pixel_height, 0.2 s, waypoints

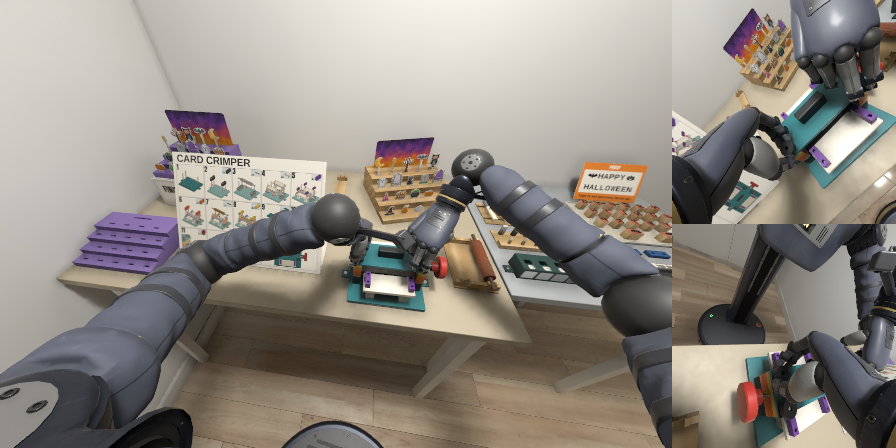R 204 408 320, 0 100 0, -72 0 -69, 18, tips 15 30 124, 24 62 125, 6 64 125, -10 41 64, -21 39 58. L 52 408 342, 0 100 0, -37 0 -93, 16, tips 15 -31 124, 24 -64 125, 6 -61 124, -10 -40 62, -21 -39 56. Base. Camera 522, 0 67 74, 100 0 0

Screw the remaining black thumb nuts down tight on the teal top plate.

R425263113500500500485t502516495i499494498m500493497r500500495l501500496 L357255113500500500485t501489497i499507498m500502499r500499496l500499496 B500500500
